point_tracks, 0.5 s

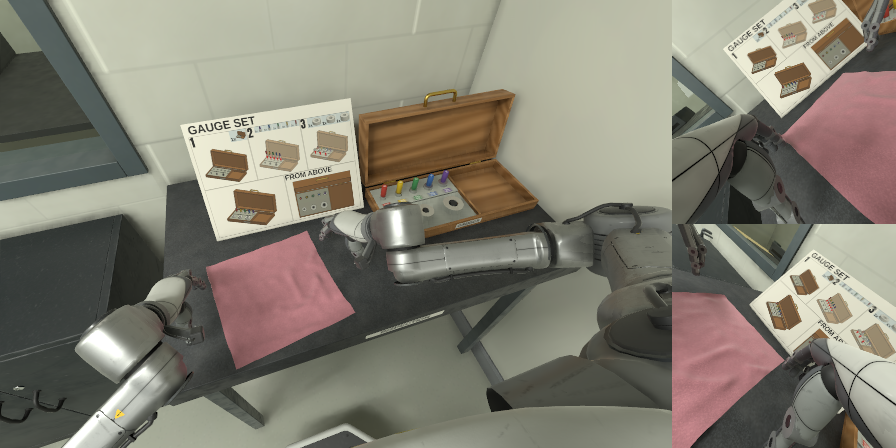R 13 62 747, -7 58 81, -69 -62 38, 97, tips 9 -6 134, 25 109 136, 7 105 135, -11 105 131. L -295 182 648, -1 56 83, 16 82 -55, 99, tips 9 7 134, 25 -107 136, 7 -109 135, -12 -109 131. Base. Head -18 50. Camera 671, 0 -64 -77
0: (345.4, 219.5, 0.650)
1: (357.7, 265.0, 0.725)
2: (324.2, 233.6, 0.769)
3: (0.009, -0.006, 0.134)
4: (0.025, 0.109, 0.136)
5: (0.007, 0.105, 0.135)
6: (-0.011, 0.105, 0.131)
10: (169.7, 287.6, 0.549)
11: (191.7, 338.7, 0.615)
12: (196.7, 283.4, 0.681)
13: (0.009, 0.007, 0.134)
14: (0.025, -0.107, 0.136)
15: (0.007, -0.109, 0.135)
16: (-0.012, -0.109, 0.131)
base: (0.000, 0.000, 0.000)
head: (-0.313, 0.874)

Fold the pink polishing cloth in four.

0: (336.6, 223.3, 0.652)
1: (343.2, 264.7, 0.730)
2: (323.4, 241.9, 0.765)
3: (0.013, 0.014, 0.134)
4: (0.025, 0.088, 0.136)
5: (0.006, 0.087, 0.135)
6: (-0.011, 0.088, 0.131)
10: (180.6, 283.2, 0.561)
11: (204.4, 326.9, 0.634)
12: (203.6, 287.9, 0.684)
13: (0.011, -0.006, 0.133)
14: (0.025, -0.087, 0.135)
15: (0.007, -0.088, 0.135)
16: (-0.012, -0.089, 0.131)
